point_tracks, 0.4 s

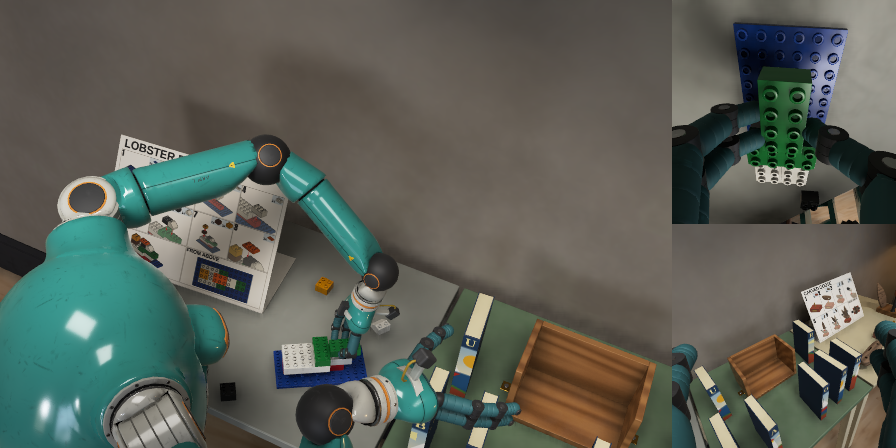R 186 199 1129, 85 -13 52, 46 65 -60, 126, tips 0 -75 146, 12 74 147, -12 74 147. L 12 250 1739, -30 68 67, 11 72 -69, 25, tips 0 21 144, 12 -21 146, -12 -21 146. Base. Camera 1439, 6 -73 -68
0: (401.3, 391.7, 1.067)
1: (443.7, 331.6, 1.173)
2: (504.9, 414.0, 1.085)
3: (0.000, -0.075, 0.146)
4: (0.012, 0.074, 0.147)
5: (-0.012, 0.074, 0.147)
10: (359.4, 308.2, 1.659)
11: (342.0, 352.7, 1.723)
12: (339.6, 335.0, 1.754)
13: (0.000, 0.021, 0.144)
14: (0.012, -0.021, 0.146)
15: (-0.012, -0.021, 0.146)
base: (0.000, 0.000, 0.000)

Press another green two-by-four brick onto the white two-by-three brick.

0: (401.5, 391.8, 1.067)
1: (443.8, 331.7, 1.173)
2: (505.0, 414.2, 1.085)
10: (358.8, 312.5, 1.667)
11: (341.1, 353.4, 1.737)
12: (339.5, 341.4, 1.758)
13: (0.000, -0.010, 0.129)
14: (0.012, 0.004, 0.136)
15: (-0.012, 0.004, 0.136)
